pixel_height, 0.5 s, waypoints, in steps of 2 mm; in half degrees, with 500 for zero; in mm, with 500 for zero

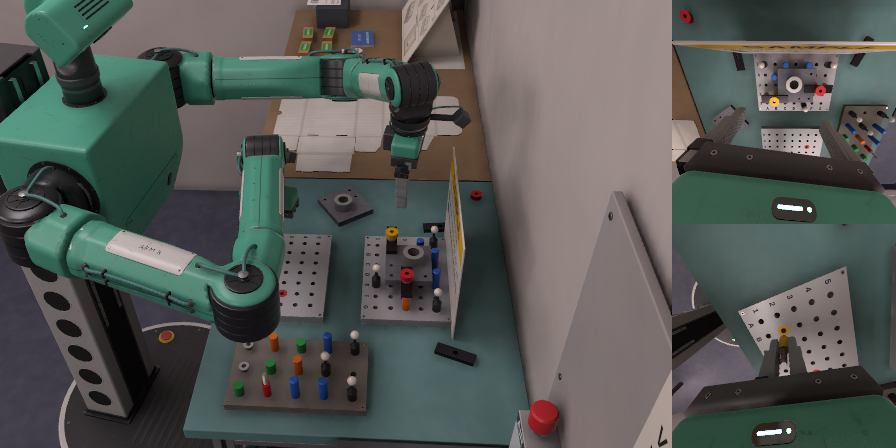R -161 954 1055, -1 100 -1, 97 0 -26, 13. L 111 788 1012, 0 100 0, -24 0 -97, 110. Camera 1886, -2 66 75, 100 3 0

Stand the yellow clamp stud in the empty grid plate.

R272238459501496499487 L406181549
